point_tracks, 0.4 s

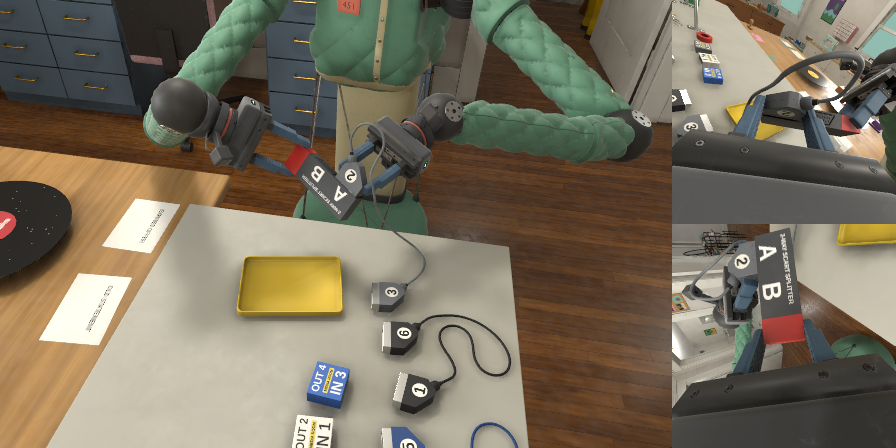R -72 -119 955, 85 33 42, -49 78 39, 50. L 36 -79 911, -74 55 -39, -67 -65 36, 50. Camera 715, 3 -75 -66
0: (230.1, 127.6, 0.905)
1: (303.2, 138.3, 0.941)
2: (284.5, 171.6, 0.969)
10: (406.2, 140.3, 0.958)
11: (342.6, 162.6, 0.923)
12: (371.3, 188.6, 0.899)

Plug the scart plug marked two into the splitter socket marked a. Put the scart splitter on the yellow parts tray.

0: (229.6, 127.6, 0.905)
1: (301.4, 140.4, 0.943)
2: (285.8, 168.7, 0.966)
10: (405.9, 140.4, 0.957)
11: (338.6, 160.0, 0.927)
12: (375.0, 192.5, 0.895)
